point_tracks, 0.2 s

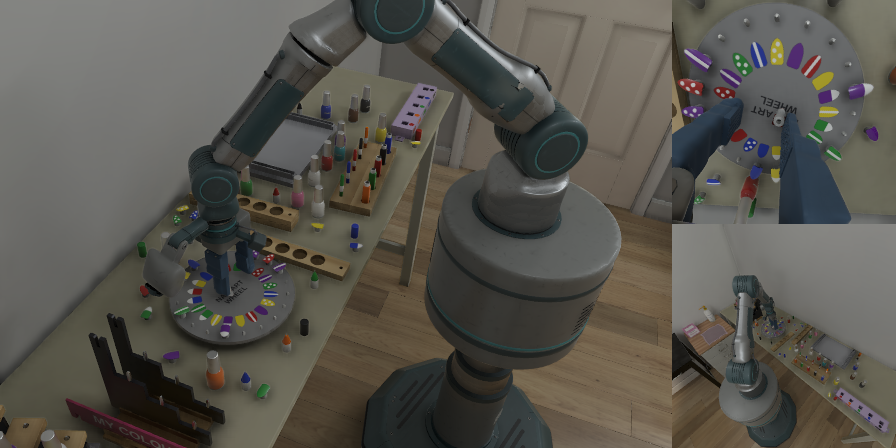R -206 113 1117, -5 76 65, -55 52 -65, 50. Base. Camera 1672, 5 -76 -64
0: (218.2, 235.6, 1.040)
1: (235.6, 273.4, 1.140)
2: (209.9, 295.8, 1.094)
base: (0.000, 0.000, 0.000)

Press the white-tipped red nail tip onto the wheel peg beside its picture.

0: (220.8, 233.4, 1.044)
1: (237.9, 271.2, 1.145)
2: (212.5, 293.5, 1.099)
